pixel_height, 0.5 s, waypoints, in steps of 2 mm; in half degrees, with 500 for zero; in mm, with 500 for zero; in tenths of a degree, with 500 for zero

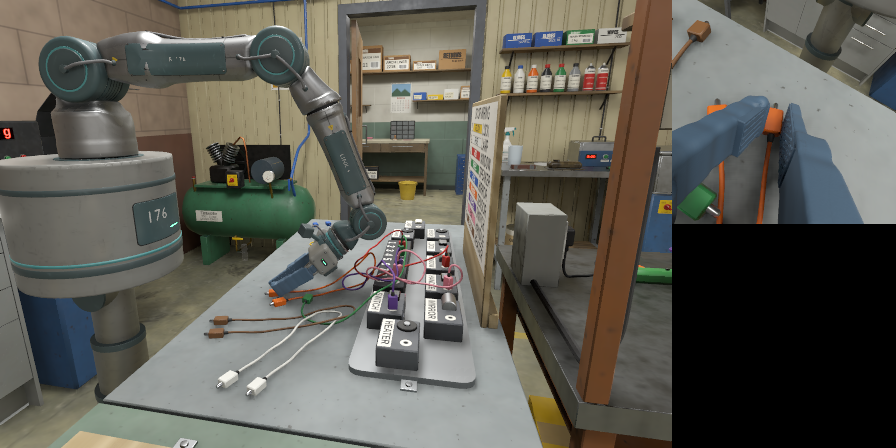R -137 358 832, -82 57 -9, -10 0 99, 16. Base. Camera 1237, 0 25 97, 100 2 0

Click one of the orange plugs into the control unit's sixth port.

R284260468481495487484 B500500500
